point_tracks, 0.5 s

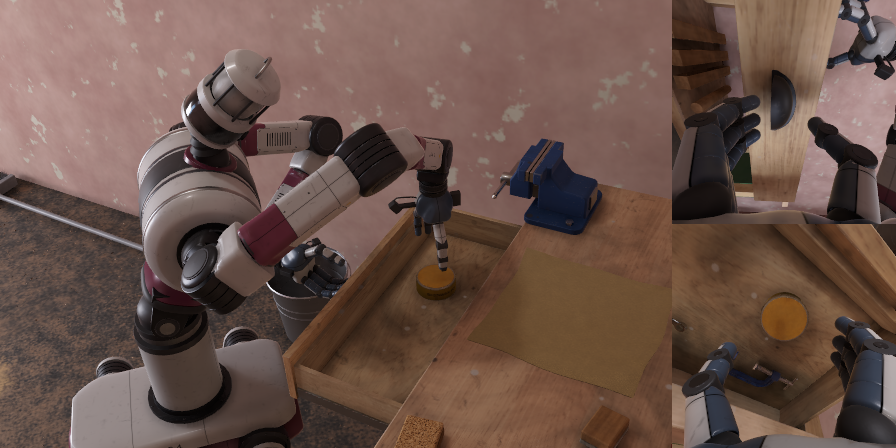R 219 46 1796, 10 80 59, -15 -57 81, 113, tips 0 -66 145, 23 65 147, 0 65 147, -23 65 147. L 9 115 1864, 85 24 -46, -9 -80 -59, 55, tips 0 37 145, 23 -35 146, 0 -35 146, -23 -36 147. Camera 1240, -10 -80 -59
0: (432.7, 199.4, 1.726)
1: (441.9, 262.4, 1.742)
2: (426.9, 226.7, 1.850)
3: (0.000, -0.066, 0.145)
4: (0.023, 0.065, 0.147)
5: (0.000, 0.065, 0.147)
6: (-0.023, 0.065, 0.147)
10: (295.3, 259.6, 1.920)
11: (337.3, 260.7, 1.842)
12: (340.3, 285.7, 1.887)
13: (0.000, 0.037, 0.145)
14: (0.023, -0.035, 0.146)
15: (0.000, -0.035, 0.146)
16: (-0.023, -0.036, 0.147)

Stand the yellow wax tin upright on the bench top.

0: (433.1, 207.9, 1.738)
1: (442.3, 270.6, 1.755)
2: (426.9, 234.2, 1.863)
3: (0.000, -0.068, 0.145)
6: (-0.023, 0.066, 0.147)
10: (295.3, 259.8, 1.920)
11: (337.3, 260.8, 1.842)
12: (340.3, 286.0, 1.887)
13: (0.000, 0.038, 0.145)
14: (0.023, -0.036, 0.146)
15: (0.000, -0.036, 0.146)
16: (-0.023, -0.035, 0.146)
